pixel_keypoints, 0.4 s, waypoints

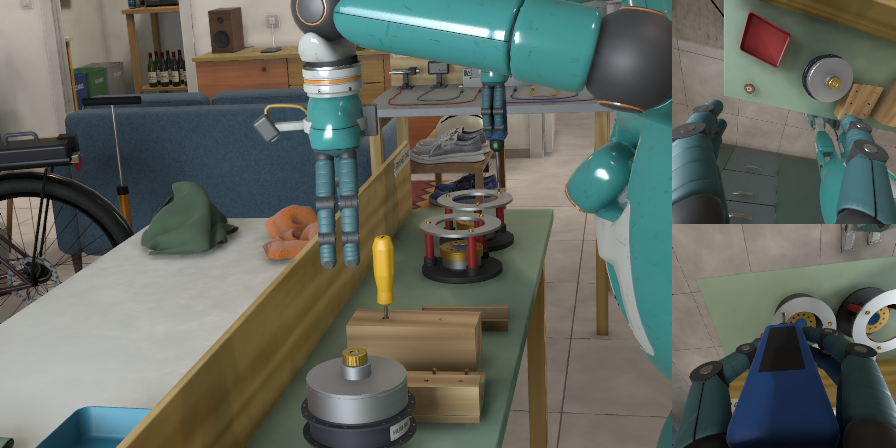R 322 -193 2185, 7 96 26, -29 27 -92, 35, tips 0 -26 144, 12 26 146, -12 27 146. L 9 9 1138, 7 96 26, 7 -27 96, 126, tips 0 75 145, 12 -74 147, -12 -74 147. Base. Camera 637, -7 -96 -26

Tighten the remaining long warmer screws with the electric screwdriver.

R658276502662362498658368505t500531486i500474492m500474492 L499340501512483501503540501 B500500500
